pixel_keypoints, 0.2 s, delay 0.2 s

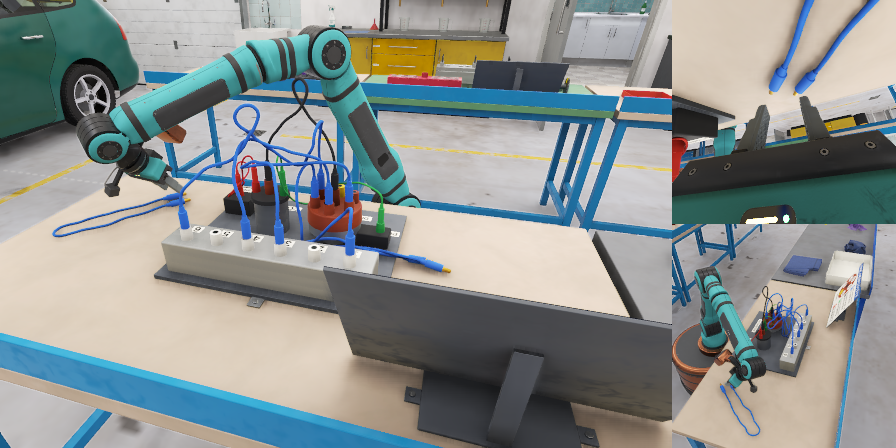R -429 -97 1044, 28 37 89, -90 -22 37, 41. Base. Camera 485, 0 -87 -50

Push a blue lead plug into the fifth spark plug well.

R305420511 B500500500
